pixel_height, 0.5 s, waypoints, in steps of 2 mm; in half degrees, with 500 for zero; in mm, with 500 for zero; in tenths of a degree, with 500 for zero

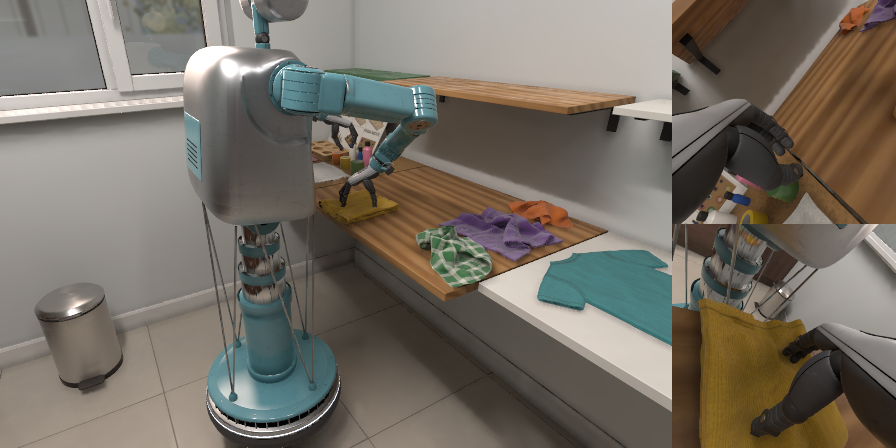R 66 526 1320, 0 100 0, -98 0 21, 91, tips 14 -6 124, 21 101 126, 3 99 125. L 30 395 1600, 17 98 3, -97 17 -17, 23, tips 15 -28 124, 21 -67 126, 4 -66 125. Base. Camera 1328, -1 41 91, 100 2 0

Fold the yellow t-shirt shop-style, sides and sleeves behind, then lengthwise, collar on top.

R351206399499500500497t502503501i500500500m500500500 L345145466500500500499t500500500i500500500m500500500 B500500500
